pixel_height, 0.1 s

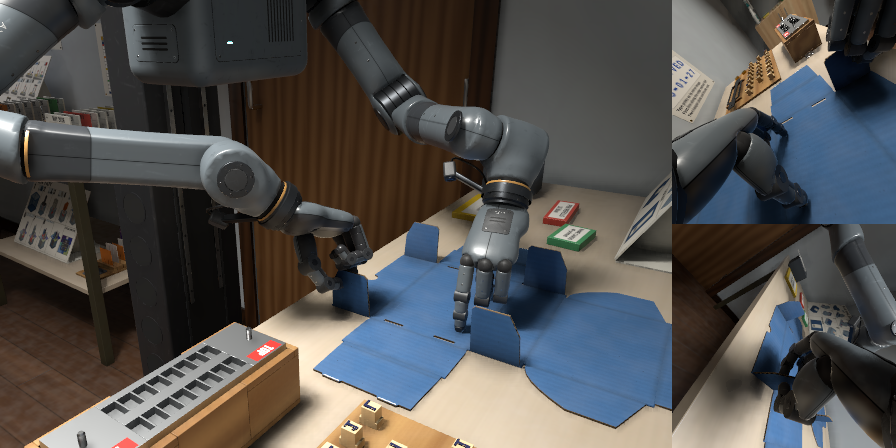R 12 333 667, 39 88 -27, 71 -10 70, 0, tips 17 33 108, 25 54 110, 6 43 71, -13 40 67. L 189 355 652, 1 100 4, 42 -4 91, 56, tips 17 3 124, 28 -96 125, 6 -44 75, -13 -40 67. Base. Camera 376, 0 34 94, 100 1 0

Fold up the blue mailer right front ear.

R345288037500500501500t500505500i500500499m500501504r500500500 L476314003500500500501t500500500i500500500m500500500r500500500 B500500500
